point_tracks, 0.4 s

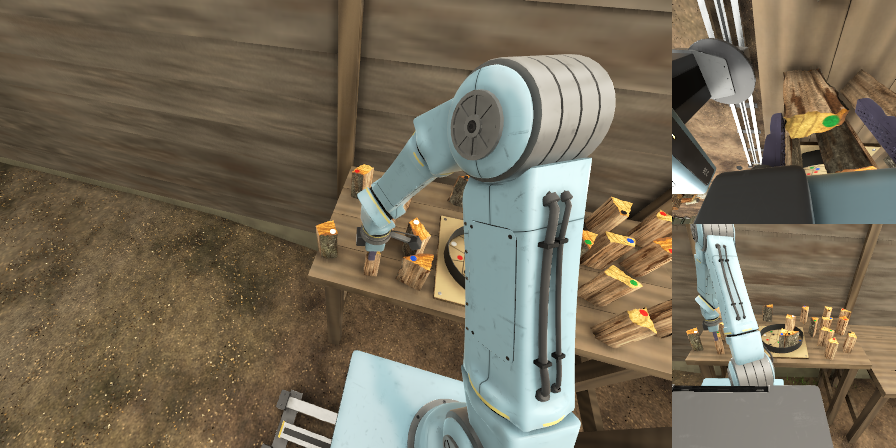R 90 77 718, 0 62 79, 3 -79 62, 71. Base. Camera 732, 0 -62 -79
0: (376.0, 224.4, 0.624)
1: (371.6, 269.4, 0.690)
2: (369.7, 238.7, 0.746)
base: (0.000, 0.000, 0.000)

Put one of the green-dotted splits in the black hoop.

0: (376.0, 224.0, 0.625)
1: (371.1, 261.7, 0.704)
2: (370.1, 244.6, 0.736)
